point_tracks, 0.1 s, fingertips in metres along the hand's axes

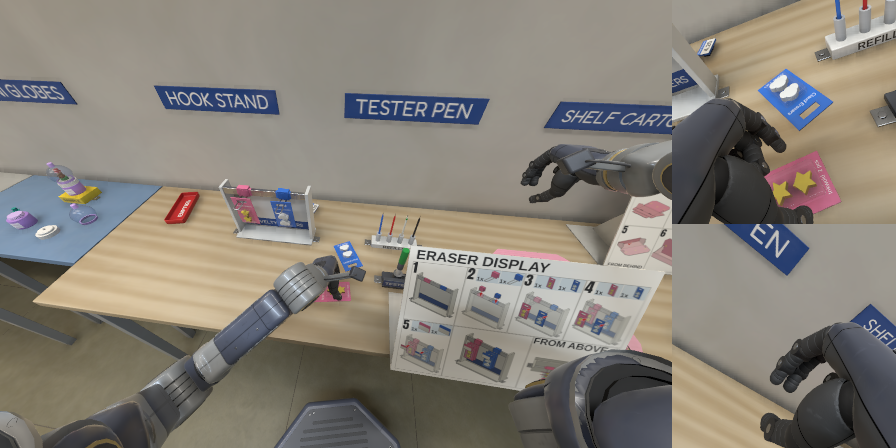R 405 -72 459, 5 43 90, 15 -90 42, 27, tips 16 26 124, 23 67 126, 7 67 125, -10 40 66, -21 39 59. L 6 165 614, 30 66 69, 4 71 -70, 36, tips 15 -12 124, 14 -82 126, 6 -43 74, -10 -40 66, -21 -39 60. Base. Camera 597, 0 -70 -71
0: (590.0, 144.2, 0.351)
1: (535.2, 197.4, 0.450)
2: (530.4, 178.6, 0.469)
3 thumb: (0.016, 0.026, 0.124)
4 index: (0.023, 0.067, 0.126)
5 middle: (0.007, 0.067, 0.125)
6 ring: (-0.010, 0.040, 0.066)
7 little: (-0.021, 0.039, 0.059)
10: (322.4, 258.8, 0.531)
11: (337.6, 292.6, 0.594)
12: (336.7, 274.2, 0.633)
13 thumb: (0.015, -0.012, 0.124)
14 index: (0.014, -0.082, 0.126)
15 middle: (0.006, -0.043, 0.074)
16 ring: (-0.010, -0.040, 0.066)
17 little: (-0.021, -0.039, 0.060)
base: (0.000, 0.000, 0.000)

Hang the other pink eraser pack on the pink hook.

0: (589.9, 144.2, 0.351)
1: (535.1, 197.4, 0.450)
2: (530.3, 178.6, 0.469)
3 thumb: (0.016, 0.025, 0.124)
5 middle: (0.007, 0.068, 0.125)
6 ring: (-0.010, 0.040, 0.065)
7 little: (-0.022, 0.039, 0.059)
10: (323.6, 262.3, 0.543)
11: (338.6, 295.1, 0.606)
12: (337.7, 276.7, 0.645)
13 thumb: (0.015, -0.011, 0.124)
14 index: (0.015, -0.082, 0.126)
15 middle: (0.007, -0.043, 0.074)
